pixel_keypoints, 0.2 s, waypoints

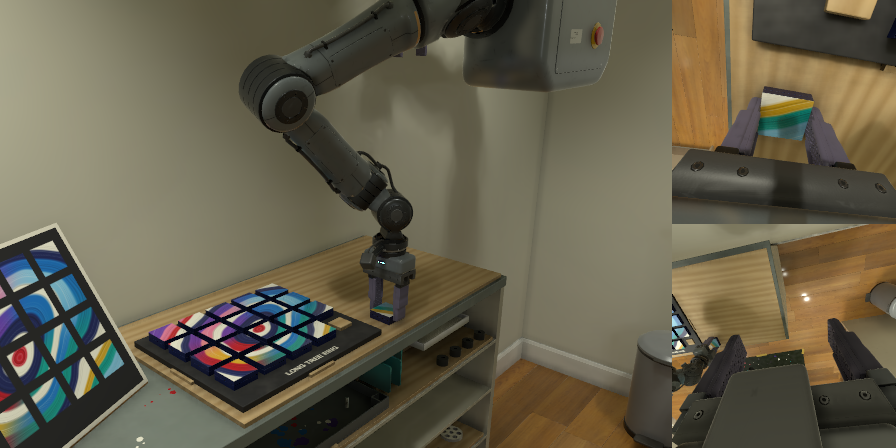R 186 -436 1586, -1 95 31, 66 -22 71, 94. L 104 171 1264, -1 95 31, -73 -22 65, 49. Base. Camera 577, 1 -95 -31

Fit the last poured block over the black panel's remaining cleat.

L552538498539614496562628501 B500500500
